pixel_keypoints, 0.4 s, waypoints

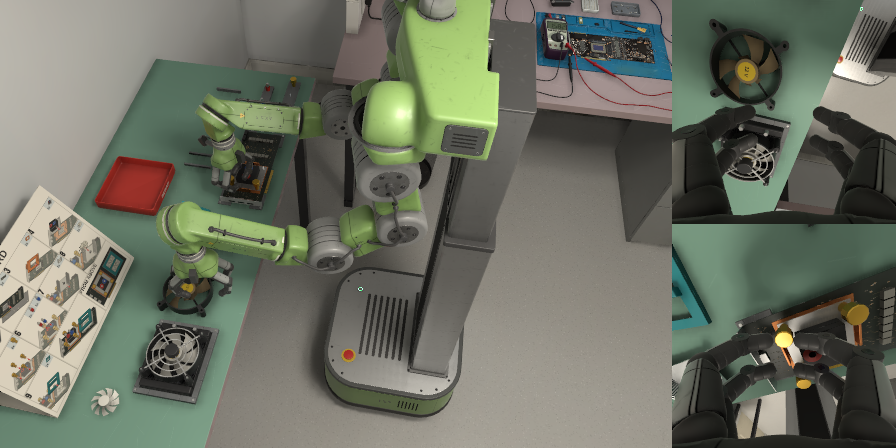R -275 -116 1620, 7 61 79, 50 -70 50, 19, tips 19 -18 130, 18 18 130, -18 18 130, -18 -17 131. L -299 145 1344, 0 58 82, 100 -5 3, 61, tips 18 38 141, 18 -38 140, -18 -39 140, -18 39 140. Base. Camera 1295, 0 -58 -82

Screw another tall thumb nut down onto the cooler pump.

R392387503403439504399420508t500499500i500501500m500499500r500500500 L359551500389591500351594500t500500500i500500500m500500500r500500500 B500500500
